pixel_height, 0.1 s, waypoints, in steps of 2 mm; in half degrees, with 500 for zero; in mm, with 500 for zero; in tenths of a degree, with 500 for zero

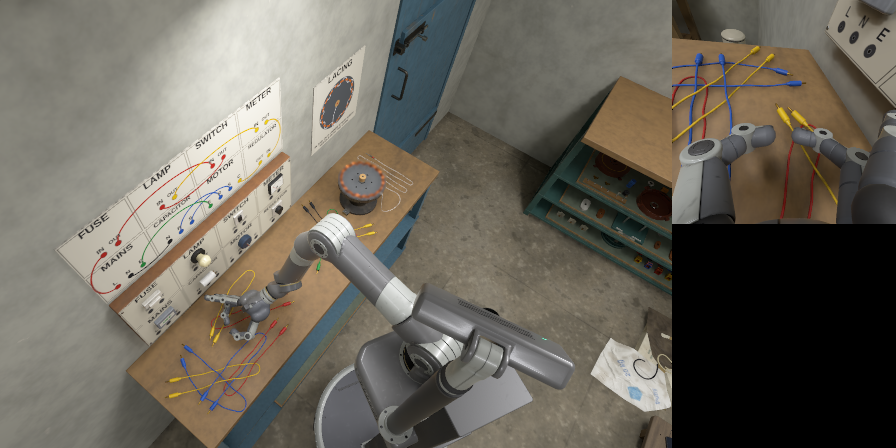R -262 1515 507, -72 52 -45, -60 -16 79, 19, tips 0 -23 158, 30 124 157, 0 20 160, -30 124 157. Base. Camera 2381, 6 85 53, 100 -7 0

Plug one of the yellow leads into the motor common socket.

R226328432500499500499t500500500m500499500 B500500500
